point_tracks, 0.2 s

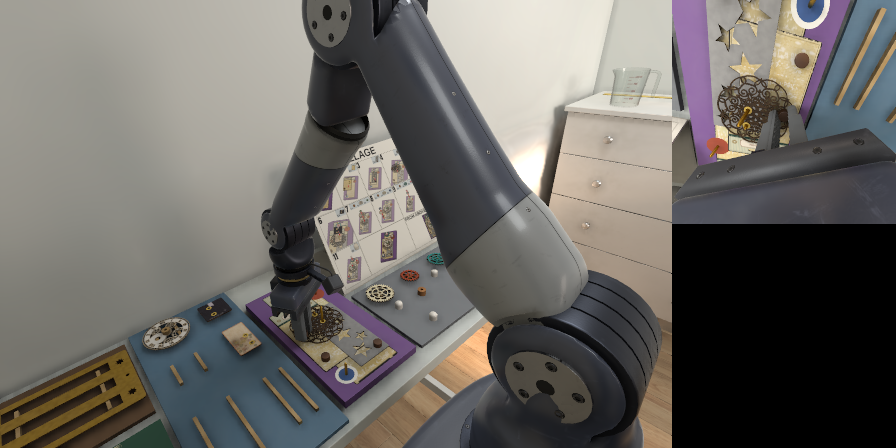R -61 198 716, 7 89 45, -34 45 -82, 15. Base. Camera 537, -7 -89 -46
0: (294.8, 276.0, 0.661)
1: (306.1, 322.7, 0.730)
2: (298.5, 335.2, 0.701)
base: (0.000, 0.000, 0.000)

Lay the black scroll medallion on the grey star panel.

0: (294.6, 276.5, 0.661)
1: (307.1, 321.3, 0.734)
2: (297.2, 337.8, 0.696)
